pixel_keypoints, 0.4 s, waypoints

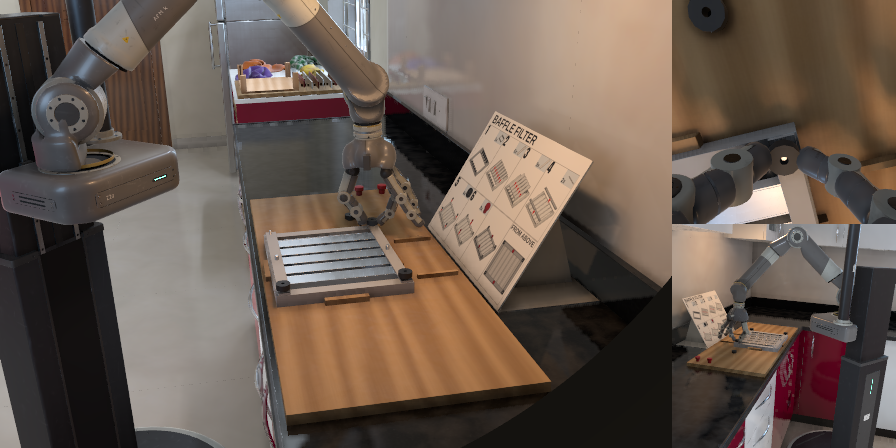R 78 -19 1495, 6 93 35, 99 -2 -13, 18, tips 0 -22 175, 30 95 176, 0 20 178, -30 101 174. Base. Camera 586, -3 -93 -36

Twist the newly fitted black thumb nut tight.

R532405500530485501539485498t500522491i500500500m500466483r500505497
